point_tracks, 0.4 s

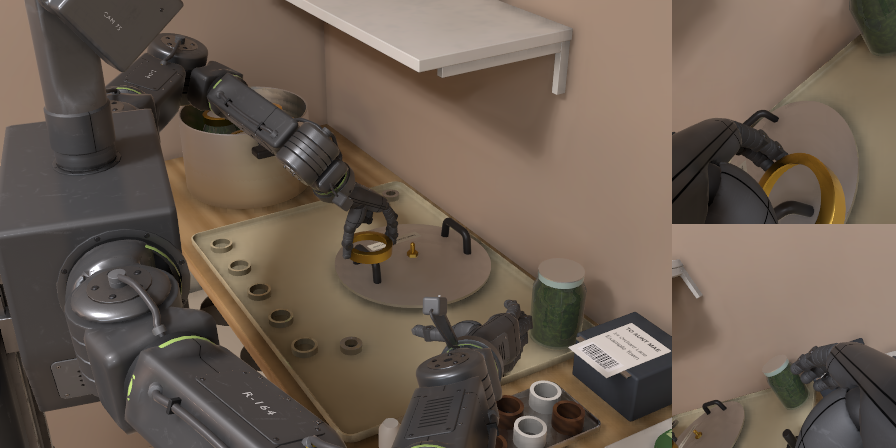R 150 110 1049, -31 -12 94, 94 -19 29, 81, tips 12 -20 98, 17 98 99, 3 99 100, -11 99 97, -24 96 79. L 51 31 1399, 2 87 49, -83 29 -48, 67, tips 12 0 105, 20 -79 106, 5 -80 105, -8 -35 48, -18 -35 43. Base. Camera 832, -3 -87 -49
0: (515.5, 343.4, 0.936)
1: (424.4, 327.2, 1.034)
2: (502.2, 308.5, 1.063)
3: (0.012, -0.020, 0.098)
4: (0.017, 0.098, 0.099)
5: (0.003, 0.099, 0.100)
6: (-0.011, 0.099, 0.097)
7: (-0.024, 0.096, 0.079)
10: (367.6, 173.7, 1.341)
11: (344.5, 251.7, 1.379)
12: (390.3, 234.9, 1.420)
13: (0.012, 0.000, 0.105)
14: (0.020, -0.079, 0.106)
15: (0.005, -0.080, 0.105)
16: (-0.008, -0.035, 0.048)
17: (-0.018, -0.035, 0.043)
base: (0.000, 0.000, 0.000)

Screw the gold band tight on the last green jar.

0: (515.5, 343.7, 0.935)
1: (424.3, 327.4, 1.034)
2: (502.1, 308.7, 1.063)
3: (0.013, -0.020, 0.098)
6: (-0.011, 0.100, 0.096)
10: (442.1, 191.1, 1.248)
11: (418.5, 271.8, 1.292)
12: (460.1, 257.9, 1.322)
13: (0.015, -0.038, 0.100)
14: (0.018, -0.058, 0.105)
15: (0.005, -0.059, 0.102)
16: (-0.009, -0.036, 0.047)
17: (-0.018, -0.035, 0.042)
